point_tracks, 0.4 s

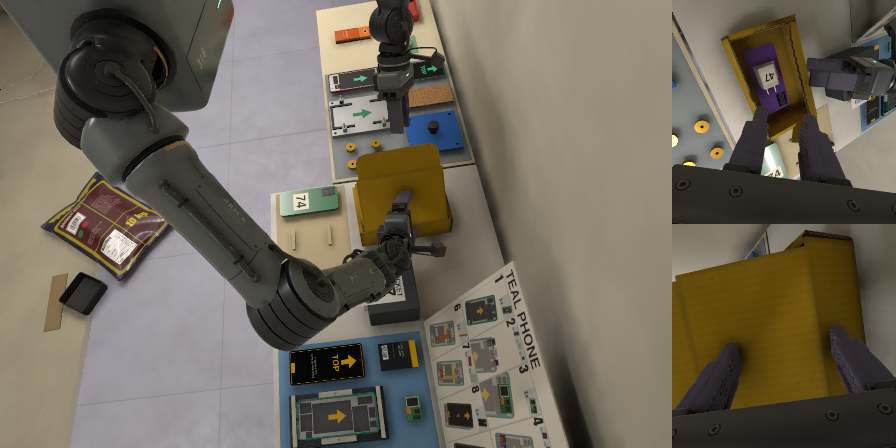R 165 -22 1145, 31 -46 83, 17 89 43, 86. L 140 -218 1099, 15 86 50, -41 51 -76, 32. Base. Camera 1868, -13 -51 -85
0: (396.4, 239.2, 1.045)
1: (404.8, 192.2, 1.122)
2: (410.0, 233.8, 1.168)
10: (394.1, 68.3, 1.040)
11: (395.2, 127.8, 1.080)
12: (402.7, 119.3, 1.119)
base: (0.000, 0.000, 0.000)

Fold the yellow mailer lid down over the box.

0: (396.3, 238.9, 1.046)
1: (404.7, 192.1, 1.123)
2: (410.0, 233.7, 1.168)
10: (386.1, 77.5, 1.046)
11: (394.1, 136.5, 1.068)
12: (391.9, 131.2, 1.116)
